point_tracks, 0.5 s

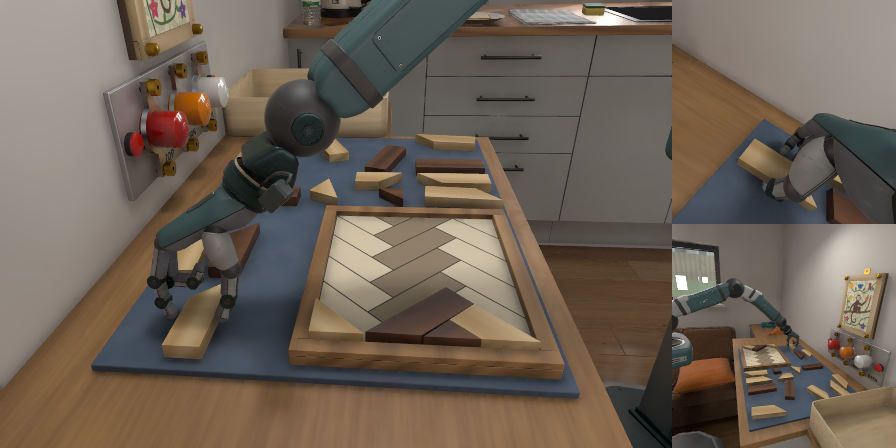R -153 93 567, -3 97 25, -99 -5 10, 26, tips 15 18 124, 15 75 125, 6 43 75. Base. Camera 382, -2 -88 -48
0: (190.0, 200.3, 0.537)
1: (215.2, 309.2, 0.565)
2: (174.4, 306.4, 0.569)
3: (0.015, 0.018, 0.124)
4: (0.015, 0.075, 0.125)
5: (0.006, 0.043, 0.075)
base: (0.000, 0.000, 0.000)

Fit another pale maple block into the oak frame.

0: (189.5, 201.5, 0.537)
1: (206.8, 309.4, 0.566)
2: (182.7, 307.9, 0.569)
3: (0.015, 0.026, 0.123)
4: (0.015, 0.066, 0.125)
5: (0.006, 0.043, 0.072)
